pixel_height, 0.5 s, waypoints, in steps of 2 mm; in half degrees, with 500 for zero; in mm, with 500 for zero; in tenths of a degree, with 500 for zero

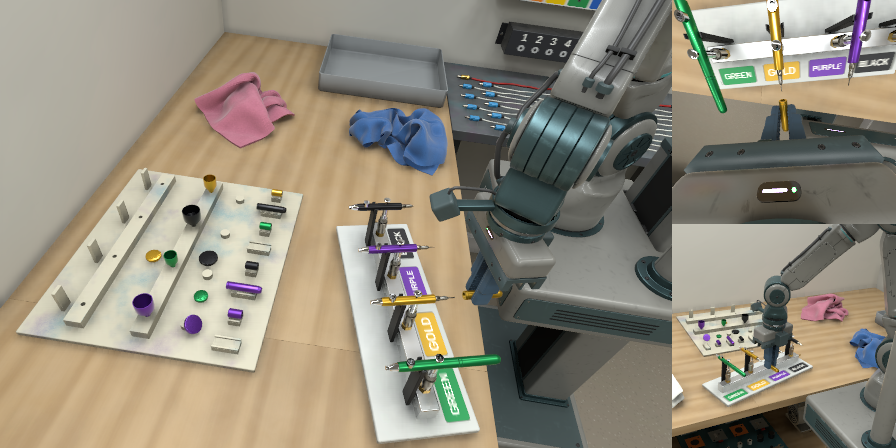R 225 429 335, 0 100 0, -13 0 99, 11. Base. Camera 1341, 7 70 71, 100 -9 0

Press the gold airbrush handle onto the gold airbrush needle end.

R472290455500500500489 B500500500
